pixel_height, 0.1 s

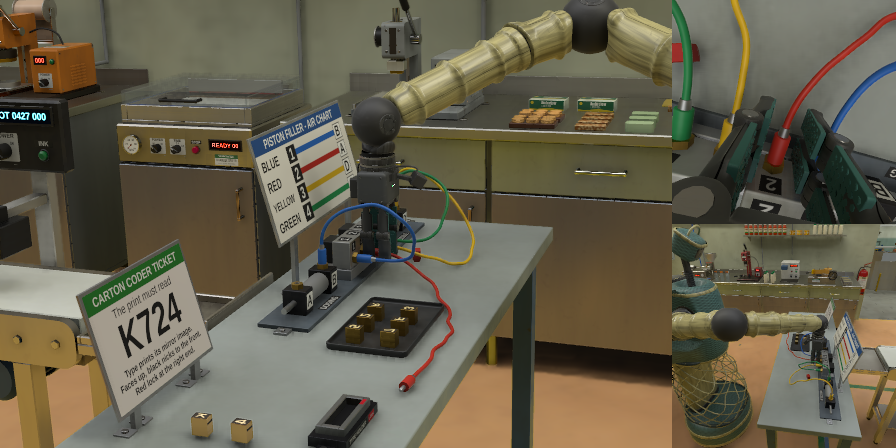R 61 563 1835, 1 100 -1, -36 -1 -93, 28. Camera 617, -1 27 96, 100 3 0

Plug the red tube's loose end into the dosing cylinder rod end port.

R380238071500499500500
